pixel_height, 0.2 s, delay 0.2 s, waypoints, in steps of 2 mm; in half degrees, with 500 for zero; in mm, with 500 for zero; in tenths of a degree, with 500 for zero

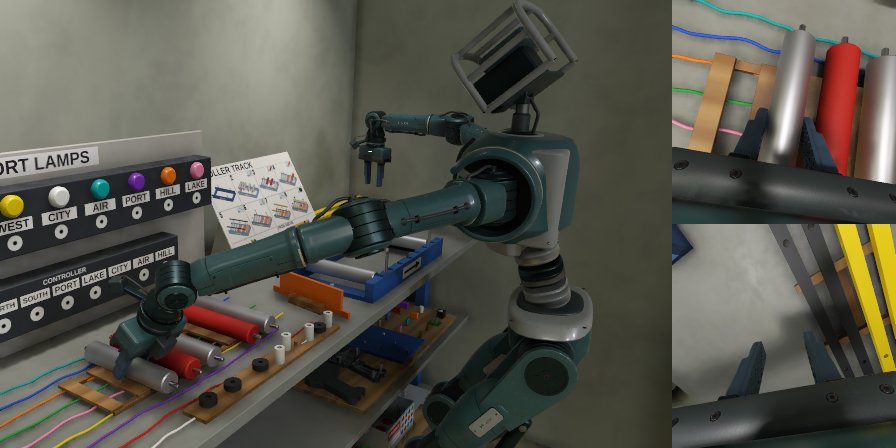R 143 394 1980, 0 100 0, -68 0 73, 44. L -332 515 907, -47 83 28, 52 0 86, 37. Base. Camera 1365, 1 27 96, 100 -4 0

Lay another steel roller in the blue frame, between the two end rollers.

R372181485500501501500 L131320464500500500487 B500500500
